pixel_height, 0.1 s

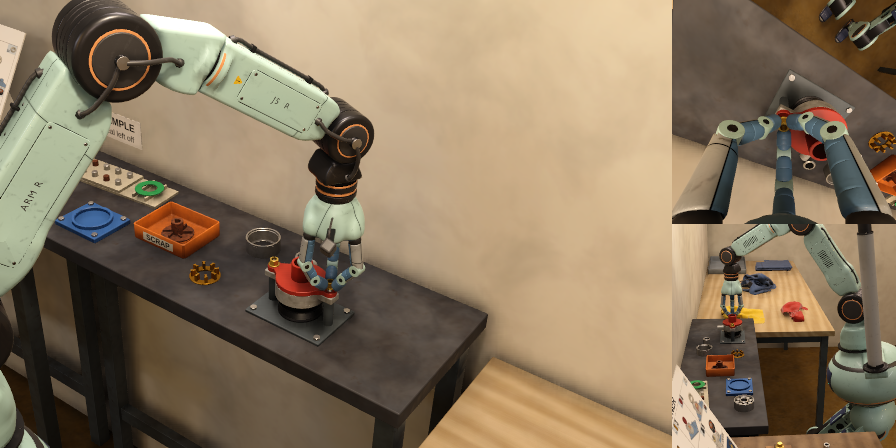R 31 765 1066, 0 100 -1, -81 0 58, 8, tips 0 -12 146, 10 6 146, -10 6 146. Base. Camera 855, 3 53 85, 100 -5 0

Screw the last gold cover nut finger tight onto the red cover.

R329278091500554500492t500509496i488494493m512492493 B500500500
